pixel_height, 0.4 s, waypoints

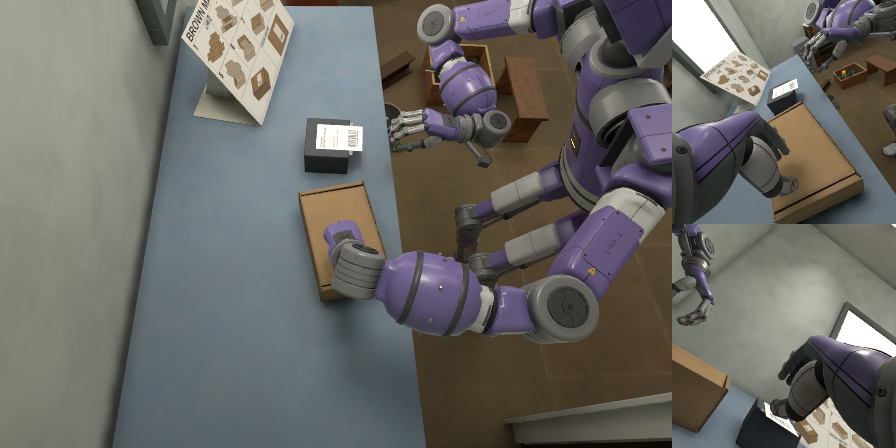R 175 815 636, -85 53 -7, -53 -85 -4, 30, tips 15 24 124, 21 69 125, 4 69 125, -13 70 122. L 57 805 345, 7 100 2, 26 0 -96, 34, tips 15 -23 124, 21 -71 125, 4 -71 125, -12 -72 122. Base. Camera 948, 3 89 46, 100 -4 0

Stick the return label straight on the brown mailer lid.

R398142133500500500501t500500500i500500500m500500500r500500500 L349255143500500500499t500499500i500500500m500500500 B462496431
